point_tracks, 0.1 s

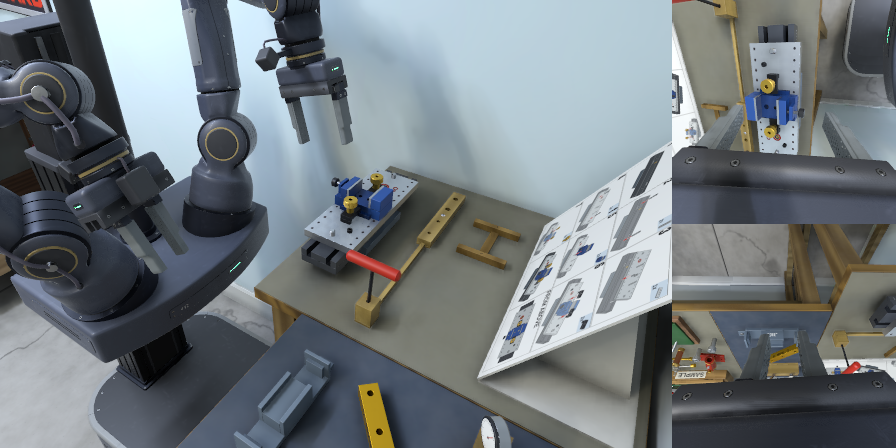R -218 40 583, 43 83 35, 44 -53 72, 30. L -21 -150 771, 21 89 41, -74 -13 65, 90. Base. Camera 547, 2 -80 -60
0: (110.1, 172.7, 0.541)
1: (151.9, 265.2, 0.565)
2: (179.5, 242.6, 0.602)
10: (306.1, 62.6, 0.722)
11: (300.3, 135.2, 0.807)
12: (347.3, 135.1, 0.735)
base: (0.000, 0.000, 0.000)

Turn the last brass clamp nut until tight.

done
